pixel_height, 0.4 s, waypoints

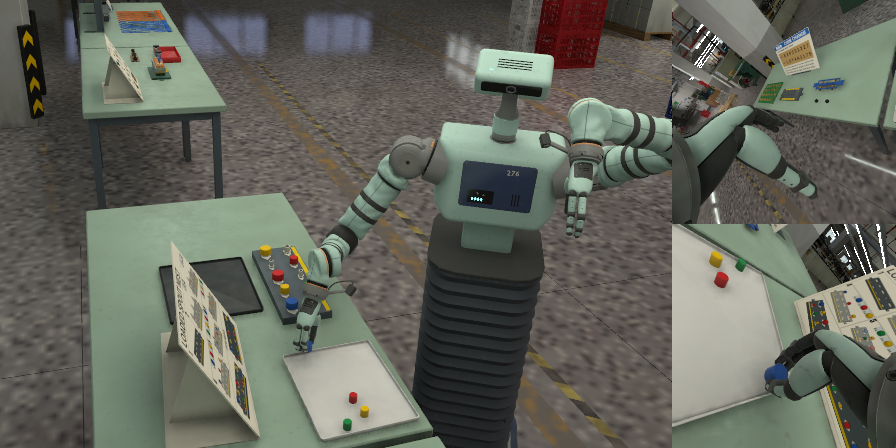R -25 1008 1371, 0 100 0, -45 -1 -89, 20, tips 13 21 104, 18 55 105, 4 54 105. L 481 572 1211, 0 100 0, 20 0 98, 81, tips 13 10 103, 18 -89 104, 3 -90 105. Base. Camera 1056, 2 44 90, 100 -4 0

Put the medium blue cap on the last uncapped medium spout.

R302311079500493500485t500507499i499496499m500496499 L569219484500500500500 B500500500
